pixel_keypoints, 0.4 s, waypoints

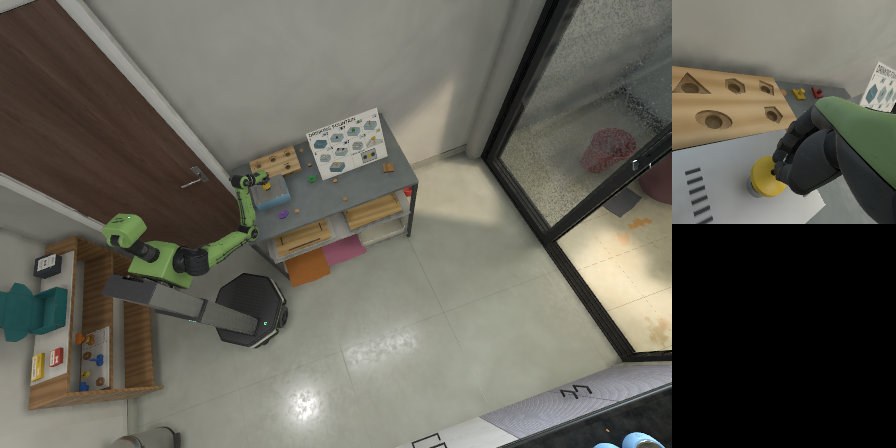R -409 -232 1785, 18 37 91, 48 -84 25, 0, tips 16 46 120, 23 58 124, 6 57 123, -10 40 63. Base. Camera 2447, -16 -41 -90

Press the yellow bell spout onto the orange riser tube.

R410425460417450464425421465t500442503i501548500m500549503r500500502 B500500500
